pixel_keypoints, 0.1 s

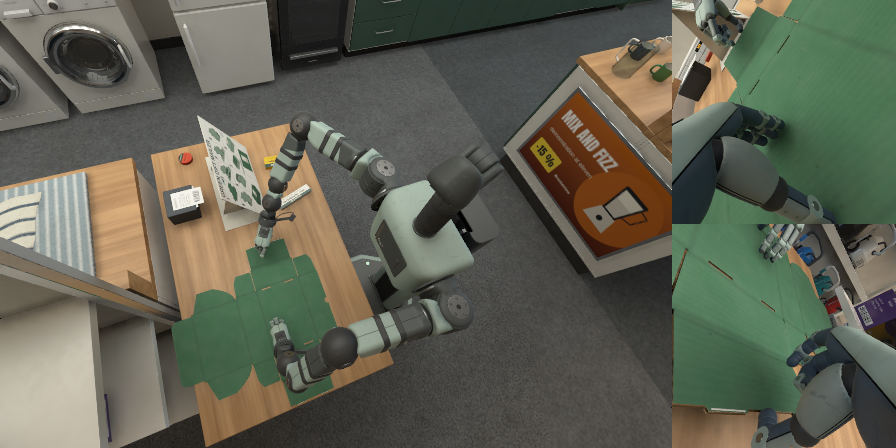R -275 97 1210, -21 53 82, -20 80 -57, 30, tips 11 9 92, 13 67 91, 5 37 63, -9 34 56. L -189 392 1109, -15 39 91, 36 88 -32, 81, tips 13 11 103, 18 -89 104, 3 -89 106, -11 -90 102. Base. Camera 1197, 9 -41 -91

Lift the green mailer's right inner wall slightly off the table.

R430515480431533479428546484t505504499i500500500m500500500r500500501 L446657514451683511442643513t501497501m496492500 B500500500
